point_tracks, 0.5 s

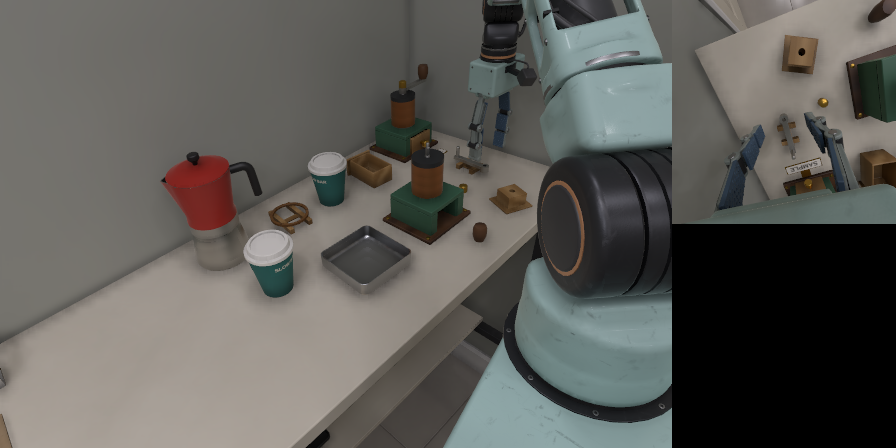R 325 -170 960, 10 80 59, -77 44 -46, 72. Base. Camera 543, -10 -80 -59
0: (493.1, 88.6, 0.889)
1: (499.9, 136.0, 0.981)
2: (473.4, 151.2, 0.939)
base: (0.000, 0.000, 0.000)

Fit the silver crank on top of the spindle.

0: (491.8, 103.6, 0.908)
1: (494.8, 151.0, 0.993)
2: (476.7, 161.7, 0.964)
